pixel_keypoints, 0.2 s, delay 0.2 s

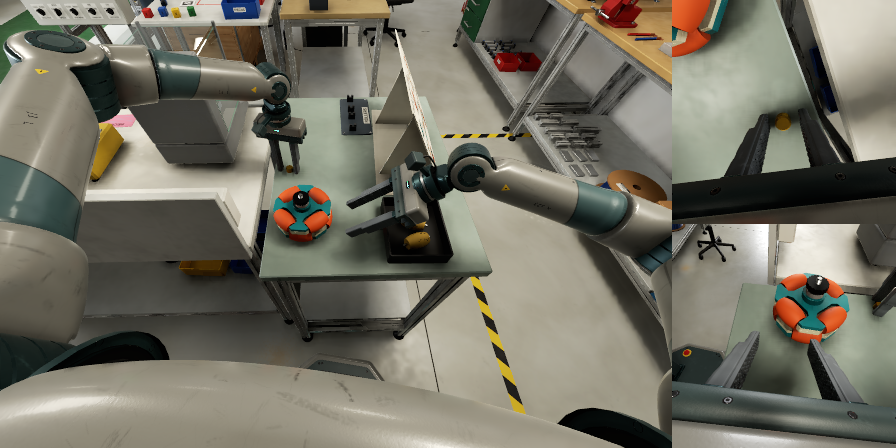R 39 -15 606, -76 33 56, 5 -83 56, 69. L -146 -174 807, 0 56 83, -97 -19 13, 42. Base. Head 8 56. Camera 590, 0 -55 -83

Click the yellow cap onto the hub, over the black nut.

R562459500 L445366501448413498457416503 B500500500
